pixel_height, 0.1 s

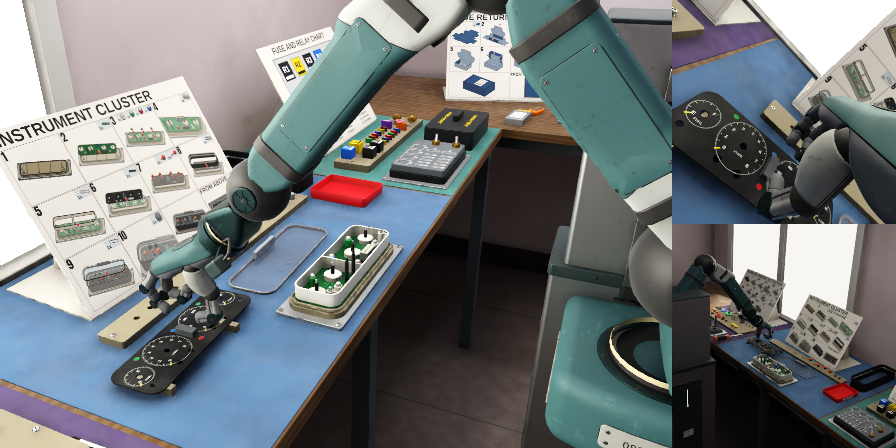R -211 474 694, -3 100 1, -93 -4 37, 25, tips 16 19 107, 16 74 107, 6 43 74. Base. Camera 514, 0 43 90, 100 1 0

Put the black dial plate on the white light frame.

R186328021500500500501t500500500i500500500m499500500 B500500500
